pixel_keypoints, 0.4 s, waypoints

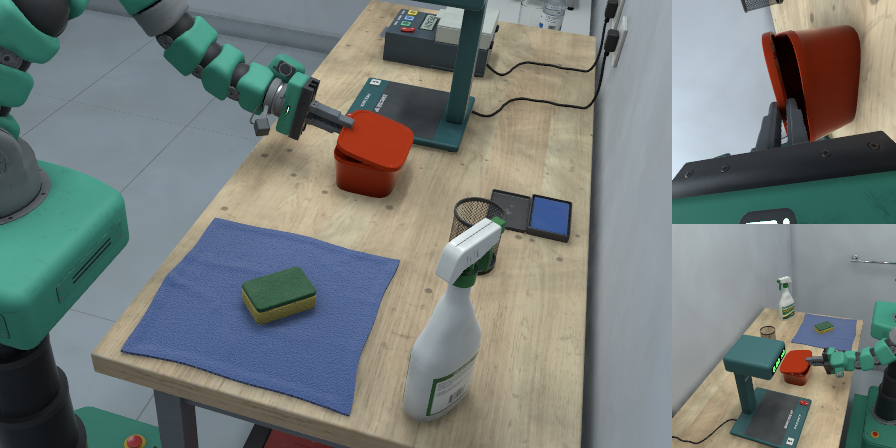R 18 -179 1325, 92 39 -5, -28 72 63, 9. Camera 747, 6 -80 -60

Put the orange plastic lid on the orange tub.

R447322504508348504505364501
